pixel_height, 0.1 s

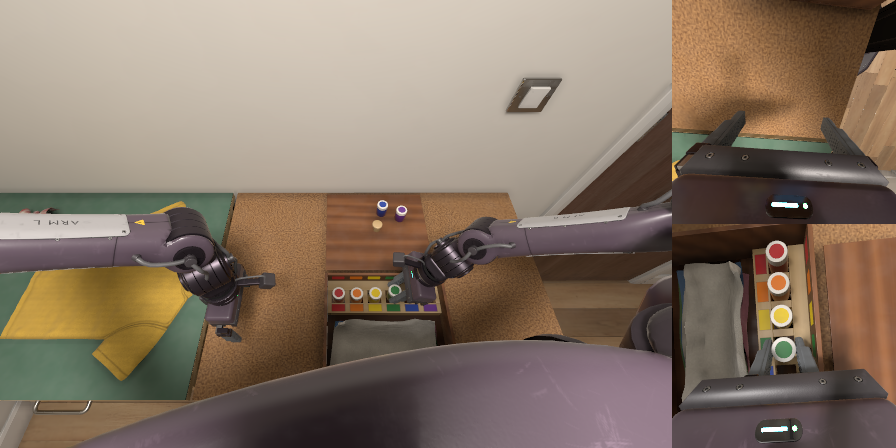R 147 743 274, -43 90 -1, -1 1 100, 31. L -209 662 205, 0 100 0, 0 0 -100, 110. Base. Camera 799, 0 84 54, 100 0 0

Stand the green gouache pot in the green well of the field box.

R393291054500500500497 L239309137 B500500500
